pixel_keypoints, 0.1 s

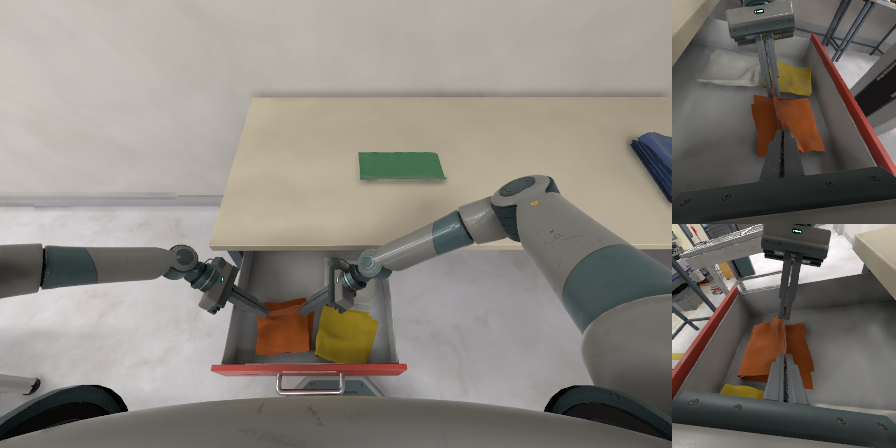R -90 243 796, -73 55 40, -1 -59 81, 3. L -205 246 783, 68 59 43, 0 59 -81, 3. Base. Head 0 55. Camera 1510, 0 -57 -82

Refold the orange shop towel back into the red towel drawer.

R499592522469623524469617515 L393593521427629523428623514 B500500500
